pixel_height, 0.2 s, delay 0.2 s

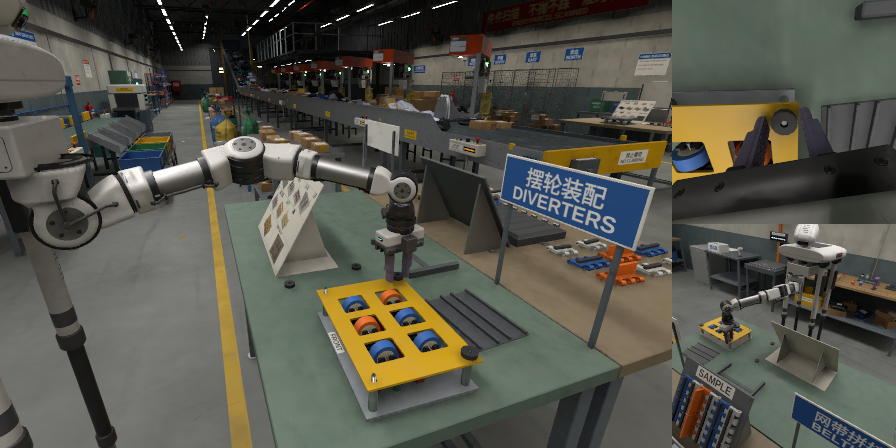R 148 446 804, 0 100 1, 87 0 49, 38. Base. Camera 534, 0 36 93, 100 1 0

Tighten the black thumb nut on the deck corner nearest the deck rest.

R397273089500451499462 B500500500
